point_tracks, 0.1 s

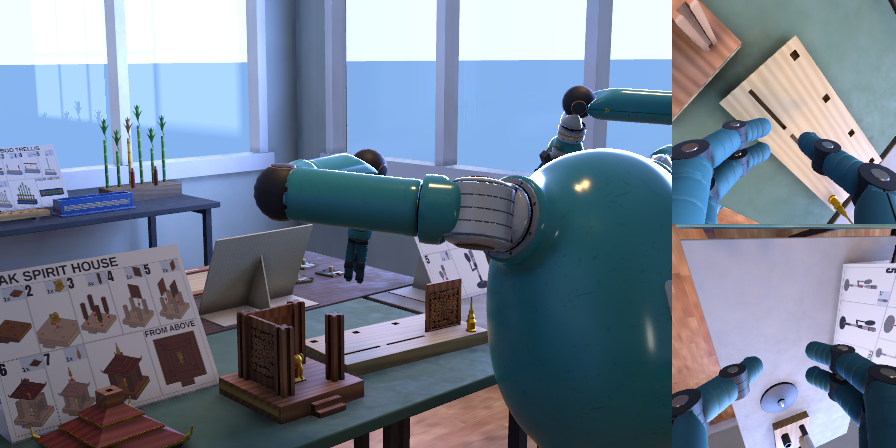R 509 -67 2032, -8 84 53, -62 -46 64, 35, tips 0 -26 146, 12 26 146, -12 25 146. L 41 96 1806, -9 88 47, 16 -45 88, 22, tips 0 20 146, 12 -19 146, -12 -19 147. Camera 638, -1 -98 -18
0: (566.2, 147.8, 1.968)
1: (564.1, 199.1, 2.014)
2: (545.7, 188.7, 2.049)
3: (0.000, -0.026, 0.146)
4: (0.012, 0.026, 0.146)
5: (-0.012, 0.025, 0.146)
10: (361.1, 218.3, 1.749)
11: (356.5, 264.6, 1.824)
12: (353.7, 274.8, 1.788)
13: (0.000, 0.020, 0.146)
14: (0.012, -0.019, 0.146)
15: (-0.012, -0.019, 0.147)

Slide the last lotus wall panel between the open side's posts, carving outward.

0: (566.3, 147.8, 1.968)
1: (564.1, 199.1, 2.014)
2: (545.7, 188.7, 2.049)
3: (0.000, -0.027, 0.146)
4: (0.012, 0.027, 0.146)
10: (376.4, 216.4, 1.781)
11: (371.9, 261.5, 1.857)
12: (372.6, 272.0, 1.820)
